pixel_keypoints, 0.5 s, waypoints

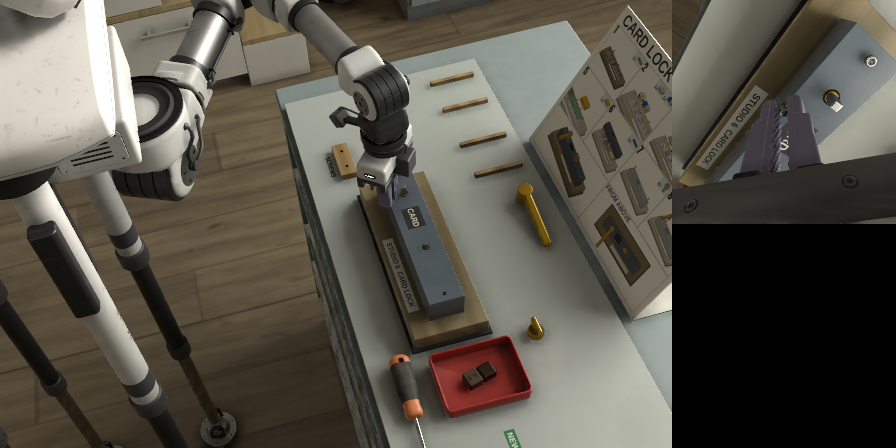R 84 -45 1375, 9 63 77, 42 -73 54, 8. Base. Camera 2013, -10 -63 -77

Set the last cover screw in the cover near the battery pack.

R586463435589547440586532439 B500500500
